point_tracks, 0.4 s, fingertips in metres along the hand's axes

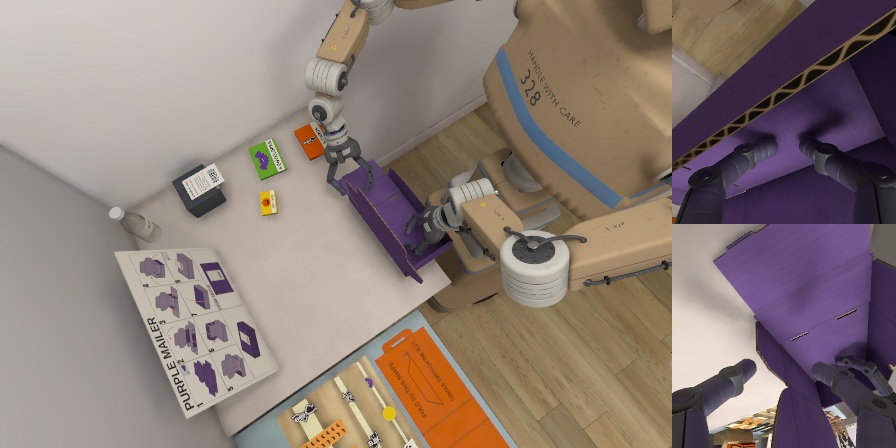R 51 -97 983, 31 75 58, 95 -20 -26, 50, tips 0 -33 146, 0 33 147. L 197 35 988, -38 31 88, -6 93 -35, 18, tips 0 22 143, 0 -13 143. Base. Camera 971, -7 -33 -94
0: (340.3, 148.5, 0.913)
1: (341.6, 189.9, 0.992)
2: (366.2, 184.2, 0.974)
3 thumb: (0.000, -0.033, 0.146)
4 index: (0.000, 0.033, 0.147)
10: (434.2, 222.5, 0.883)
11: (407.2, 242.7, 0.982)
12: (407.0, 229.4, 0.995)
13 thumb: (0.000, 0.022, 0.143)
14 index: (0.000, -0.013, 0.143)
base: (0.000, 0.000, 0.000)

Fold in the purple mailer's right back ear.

0: (340.6, 148.5, 0.912)
1: (341.7, 190.1, 0.991)
2: (366.6, 184.3, 0.973)
10: (434.2, 222.6, 0.889)
11: (407.8, 247.0, 0.984)
12: (407.6, 224.3, 1.006)
13 thumb: (0.000, 0.033, 0.147)
14 index: (0.000, -0.031, 0.147)
